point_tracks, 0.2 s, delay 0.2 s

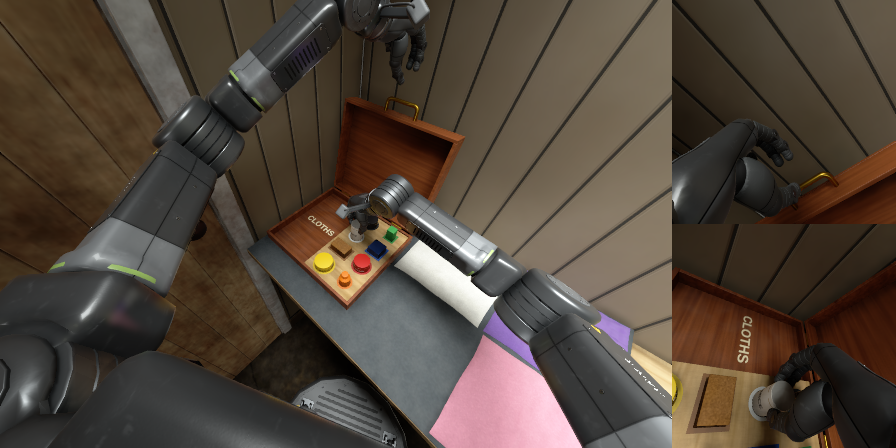R 63 3 699, 0 66 75, -36 -70 62, 30, tips 16 24 124, 24 68 126, 6 68 125, -10 43 56, -22 41 51. L 154 -331 514, 30 36 88, -63 77 -10, 28, tips 15 -25 124, 24 -68 125, 6 -68 125, -10 -41 66, -22 -39 60. Base. Head 18 48. Camera 1430, 0 -66 -75
0: (359.7, 193.1, 0.609)
1: (360.1, 230.0, 0.684)
2: (353.1, 218.1, 0.714)
3: (0.016, 0.024, 0.124)
4: (0.024, 0.068, 0.126)
5: (0.006, 0.068, 0.125)
6: (-0.010, 0.043, 0.056)
7: (-0.022, 0.041, 0.051)
10: (403.3, 5.1, 0.408)
11: (399.2, 78.0, 0.512)
12: (412.5, 62.4, 0.517)
13: (0.015, -0.025, 0.124)
14: (0.024, -0.068, 0.125)
15: (0.006, -0.068, 0.125)
16: (-0.010, -0.041, 0.066)
17: (-0.022, -0.039, 0.060)
base: (0.000, 0.000, 0.000)
head: (0.316, 0.839)

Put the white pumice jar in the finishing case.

0: (359.3, 195.9, 0.616)
1: (358.7, 230.2, 0.696)
2: (353.9, 221.9, 0.717)
3: (0.016, 0.041, 0.120)
4: (0.023, 0.059, 0.123)
5: (0.006, 0.060, 0.123)
6: (-0.010, 0.044, 0.056)
7: (-0.021, 0.041, 0.052)
14: (0.023, -0.068, 0.126)
17: (-0.021, -0.039, 0.060)
